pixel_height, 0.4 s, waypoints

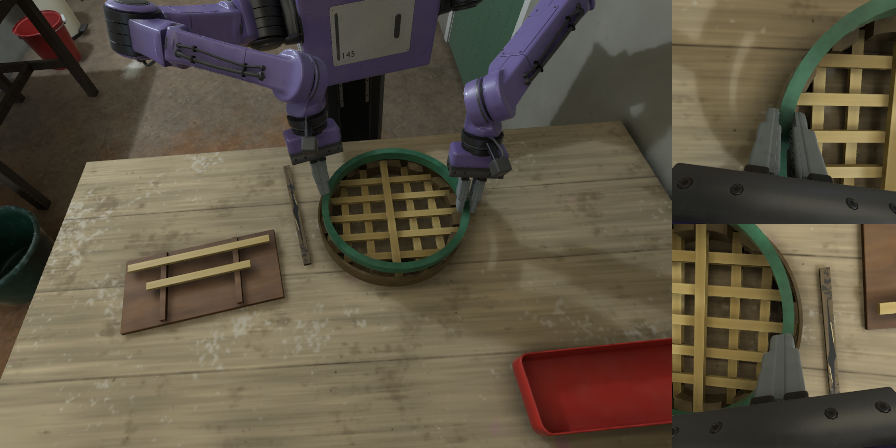R -61 582 444, 11 94 -33, -96 1 -29, 0. L 222 625 420, -3 94 -35, -99 1 11, 13. Camera 702, -5 85 52, 100 6 0

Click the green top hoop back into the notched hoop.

R322185120500500500500 L462203078500503501487
